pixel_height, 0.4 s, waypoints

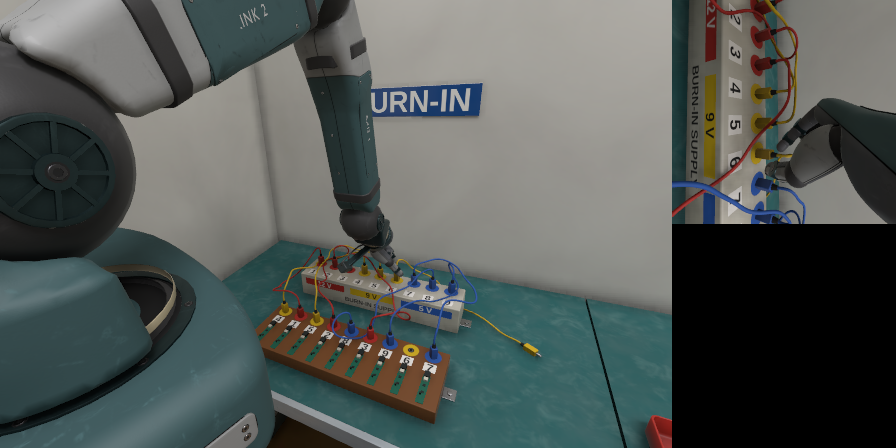R 118 408 675, 55 83 8, -15 0 99, 10, tips 15 30 125, 15 64 125, 6 45 70. Base. Camera 508, -2 39 92, 100 6 0

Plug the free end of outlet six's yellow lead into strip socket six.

R393263111500500500501t500499500i500501500m500500502 B500500500
